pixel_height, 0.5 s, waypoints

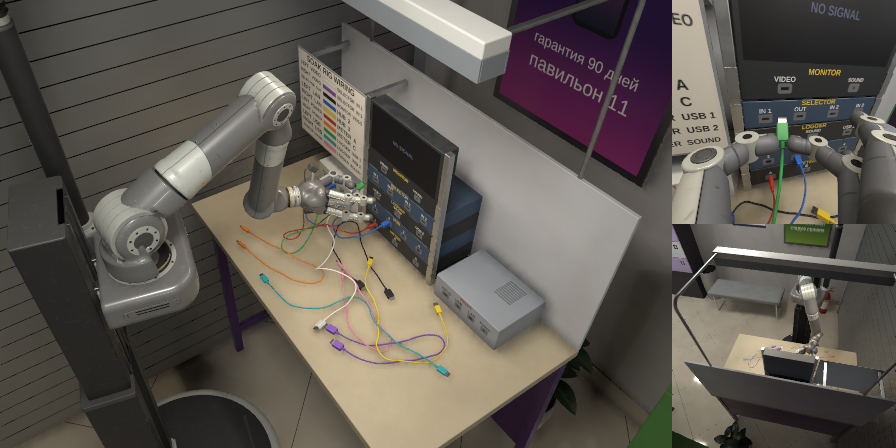R 54 1113 1326, 94 12 32, 32 0 -95, 8, tips 0 -18 158, 30 94 176, 0 13 161, -30 94 176. Camera 1338, 0 69 73, 100 0 0

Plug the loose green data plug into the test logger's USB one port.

R361192205486496522492t500505498i500501500m500492496r500502500
